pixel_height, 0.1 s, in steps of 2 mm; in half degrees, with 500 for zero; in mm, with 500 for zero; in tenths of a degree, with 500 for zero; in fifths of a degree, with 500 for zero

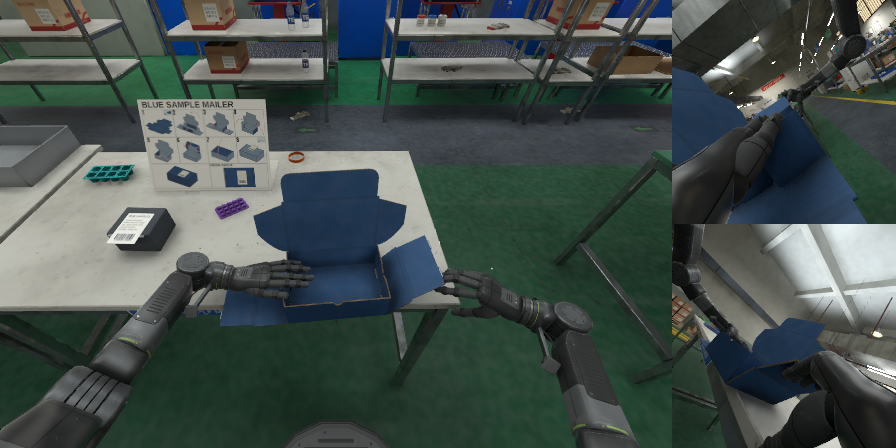R 265 597 324, -73 61 32, -56 -80 24, 84, tips 15 -2 126, 21 96 127, 4 99 125, -12 99 121, -28 99 105. L -133 640 349, 61 79 -7, -79 61 -6, 27, tips 52 -105 74, 27 -144 97, 4 -150 106, -17 -144 97, -39 -122 85. Base. Head 0 46. Camera 1446, 0 72 69, 100 0 0

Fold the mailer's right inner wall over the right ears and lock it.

R440293436499485499471t500524502i500490501m500493500r500498500l500499500 L283302396499500502504t498504507i500500500m500497496r500500500l499504504 B500500500
